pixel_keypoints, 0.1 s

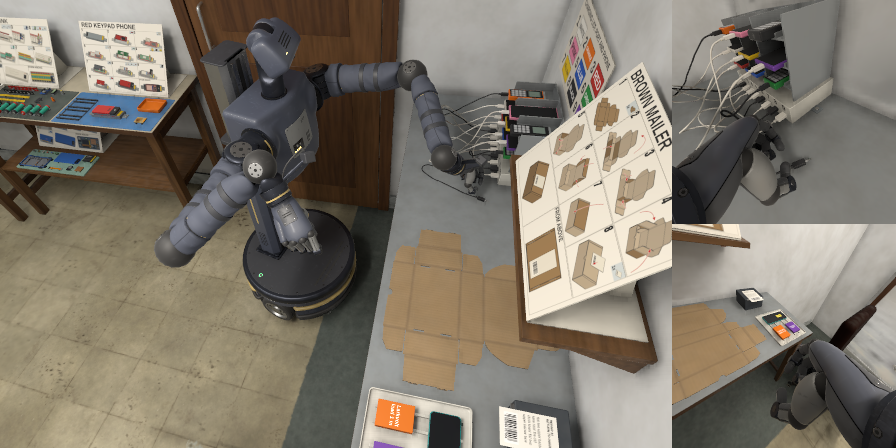R -44 44 958, 38 50 78, 30 73 -62, 13, tips 17 28 106, 17 67 108, 6 43 74, -10 40 66, -22 39 60. L 462 -115 1326, 41 74 53, -56 66 -50, 8, tips 17 -30 106, 18 -64 108, 6 -43 74, -10 -41 66, -22 -39 59. Base. Camera 1804, -6 -63 -77

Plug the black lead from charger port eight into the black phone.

R457487500479517502482536498t500499500i500501499m500500500r500500500l500500500 L630404505637454504641446504t500501500i499500500m500499500r500500500l500500500 B500500500
